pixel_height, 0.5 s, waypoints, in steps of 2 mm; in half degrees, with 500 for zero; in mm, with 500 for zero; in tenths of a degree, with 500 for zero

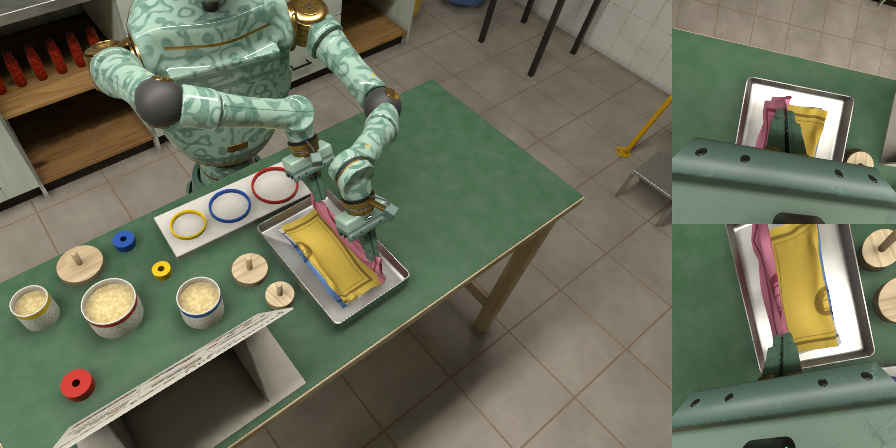R 6 954 808, 27 91 -32, -80 4 -59, 2. L 125 953 645, 28 90 -33, -81 3 -59, 2. Base. Camera 1905, 4 80 60, 100 -5 0

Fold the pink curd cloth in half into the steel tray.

R309204467505500494498 L361263468505500494498 B500500500
